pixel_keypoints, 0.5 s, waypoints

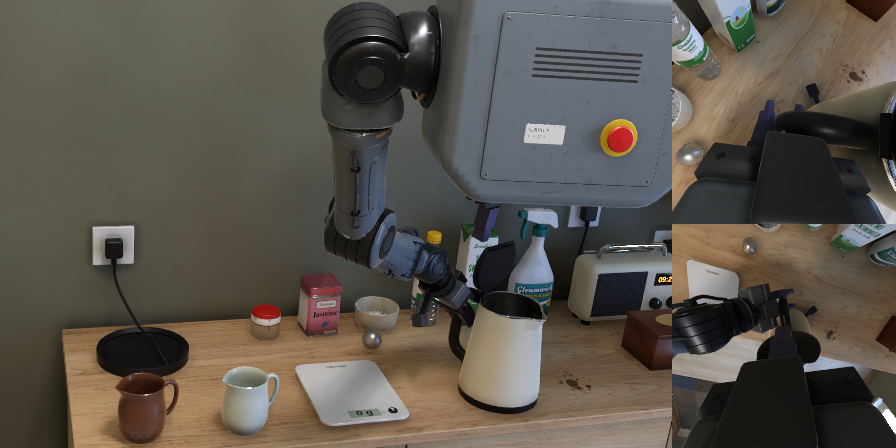R 281 18 1896, -19 88 45, 73 -18 66, 0. L 257 186 1987, 44 56 71, 67 32 -67, 27. Camera 1761, 8 -93 -35

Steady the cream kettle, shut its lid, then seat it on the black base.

R681450482660535482668531484 L603589501628637505620631496
